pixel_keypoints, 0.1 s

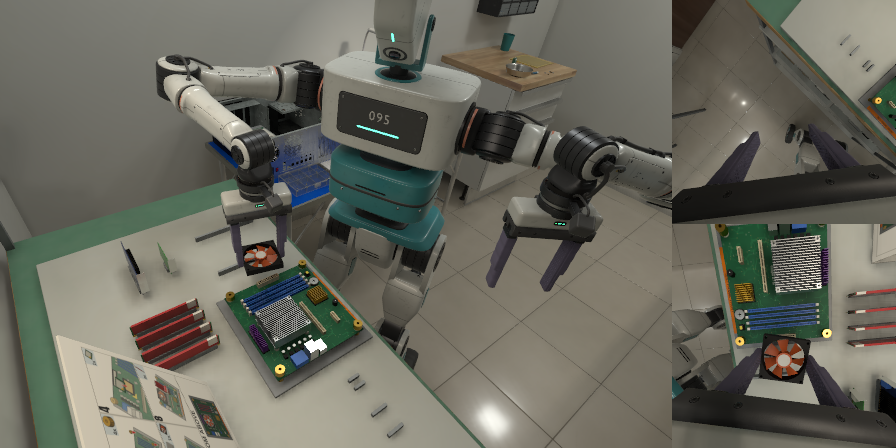R -165 68 865, -7 78 63, -92 19 -34, 79. L 333 103 716, -7 78 62, -100 -7 -2, 90. Base. Camera 703, 7 -78 -63

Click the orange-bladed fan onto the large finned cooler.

R427494442450553448410571444 L707507500651579500711586500 B500500500
